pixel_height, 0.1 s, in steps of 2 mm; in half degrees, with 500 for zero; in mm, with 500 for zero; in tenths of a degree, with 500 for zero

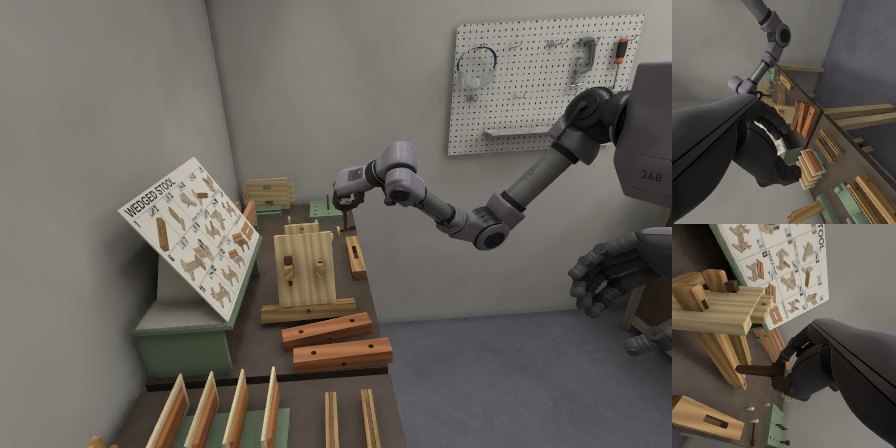R 7 347 908, -13 78 61, -98 -18 2, 5, tips 15 33 124, 22 60 126, 5 45 63, -12 43 56, -28 40 51. L 286 267 306, -71 71 -3, 1 -3 -100, 50, tips 15 -14 124, 23 -79 125, 5 -79 125, -14 -79 121, -35 -80 109. Base. Camera 1416, -2 40 91, 100 5 0

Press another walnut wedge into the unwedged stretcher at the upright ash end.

R341200549503504500495t504521492i498479491r500500500l500500500 L613321574500500500499t500500500i500500500m500501500r500500500l500500500
